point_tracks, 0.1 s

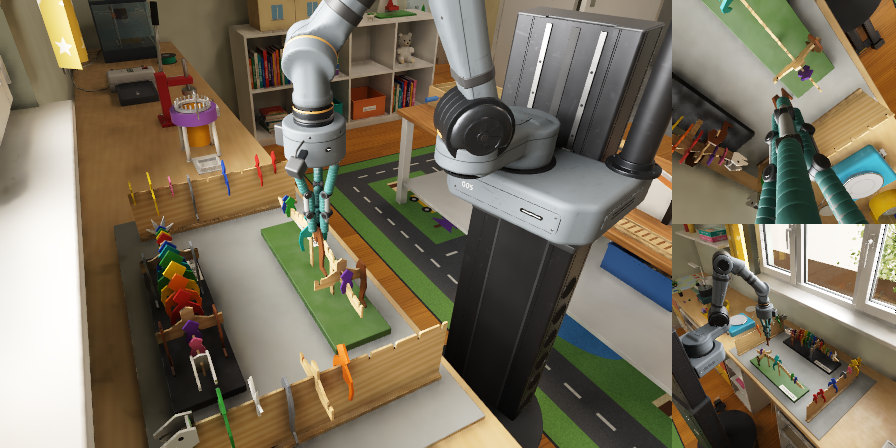R -31 0 826, 2 82 57, 90 -27 36, 8. Base. Camera 710, 0 -83 -56
0: (315.0, 163.4, 0.758)
1: (310.7, 224.9, 0.821)
2: (324.8, 220.8, 0.831)
base: (0.000, 0.000, 0.000)

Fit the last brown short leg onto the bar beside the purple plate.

0: (315.4, 175.4, 0.770)
1: (313.1, 234.4, 0.835)
2: (323.0, 231.4, 0.842)
